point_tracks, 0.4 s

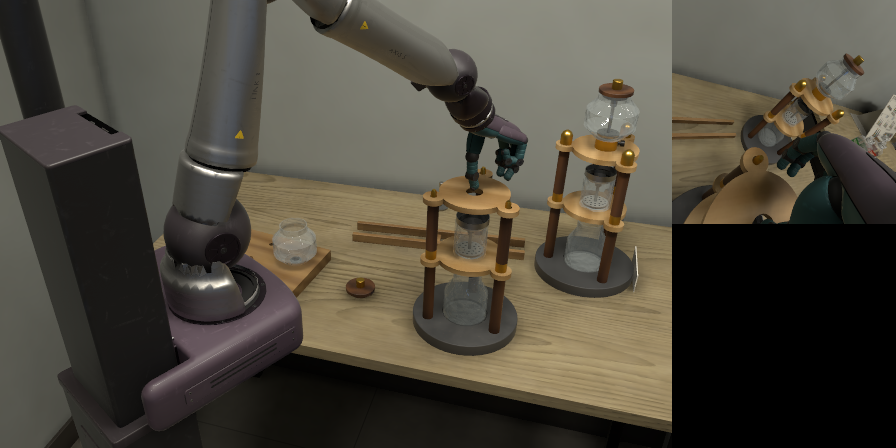R 264 -81 1171, 4 86 50, 83 -31 46, 55, tips 15 12 124, 24 82 125, 6 82 125, -10 40 63, -22 40 57. Base. Camera 848, -3 -85 -52
0: (494.1, 109.6, 1.111)
1: (472.9, 182.0, 1.154)
2: (504.5, 169.8, 1.188)
3: (0.015, 0.012, 0.124)
4: (0.024, 0.082, 0.125)
5: (0.006, 0.082, 0.125)
6: (-0.010, 0.040, 0.063)
7: (-0.022, 0.040, 0.057)
base: (0.000, 0.000, 0.000)

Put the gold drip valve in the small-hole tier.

0: (466.9, 74.0, 1.114)
1: (448.3, 148.6, 1.153)
2: (476.9, 134.9, 1.197)
3: (0.015, 0.010, 0.124)
4: (0.024, 0.083, 0.125)
5: (0.006, 0.084, 0.125)
6: (-0.010, 0.040, 0.066)
7: (-0.021, 0.040, 0.059)
